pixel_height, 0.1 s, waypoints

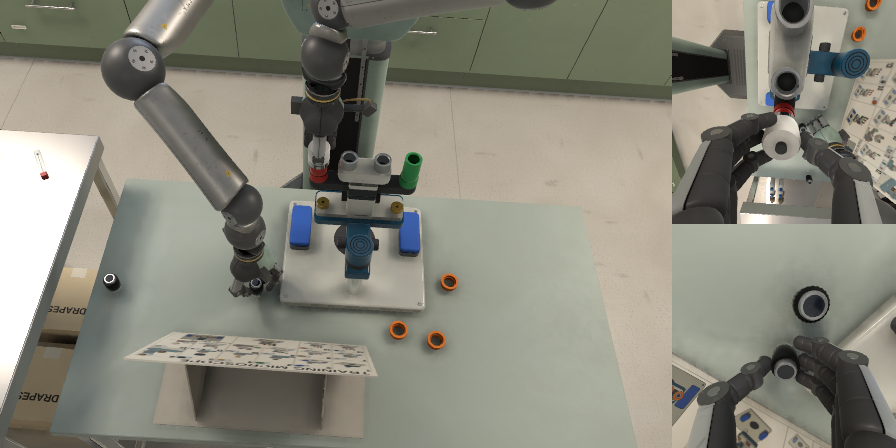R -124 1138 565, 1 100 0, 74 -1 68, 28, tips 0 -22 144, 23 20 146, 0 23 147, -23 20 146. L 9 837 706, -1 100 2, -4 2 -100, 35, tips 0 25 145, 23 -17 145, 0 -28 147, -23 -17 144. Base. Camera 1182, 4 84 54, 100 -5 0

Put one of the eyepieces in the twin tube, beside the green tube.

R254284043499499501486t500502499i500500500m500495499r500500500 L318150343500500500493t500499499m500502499 B500500500
